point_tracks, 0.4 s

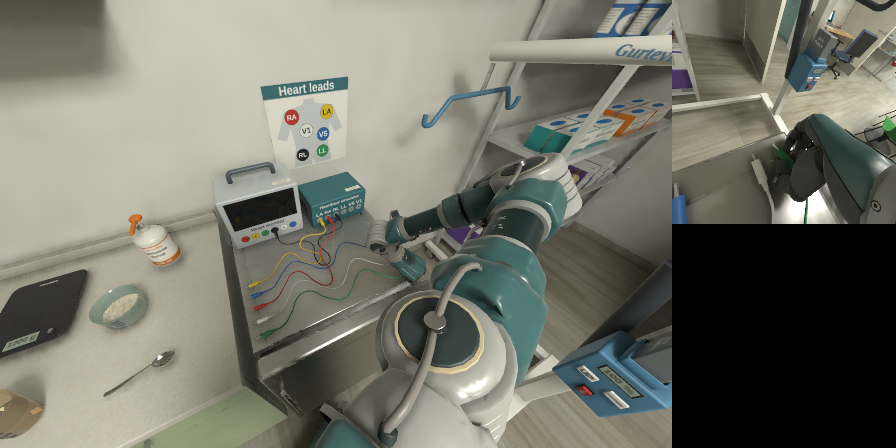R 236 156 738, 9 53 84, 92 29 -28, 5, tips 17 31 107, 18 58 108, 7 44 74, -10 40 66, -21 39 60. Base. Head -53 44. Camera 1475, 0 -71 -70
0: (413.9, 255.3, 0.637)
1: (402.8, 268.9, 0.742)
2: (410.3, 271.5, 0.735)
3: (0.017, 0.031, 0.107)
4: (0.018, 0.058, 0.108)
5: (0.007, 0.044, 0.074)
6: (-0.010, 0.040, 0.066)
7: (-0.021, 0.039, 0.060)
base: (0.000, 0.000, 0.000)
head: (-0.924, 0.772)

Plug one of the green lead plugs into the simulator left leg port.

0: (413.9, 255.4, 0.637)
1: (403.5, 269.2, 0.741)
2: (409.6, 271.3, 0.735)
3: (0.019, 0.049, 0.096)
4: (0.021, 0.040, 0.096)
5: (0.007, 0.044, 0.071)
6: (-0.010, 0.040, 0.063)
7: (-0.021, 0.039, 0.058)
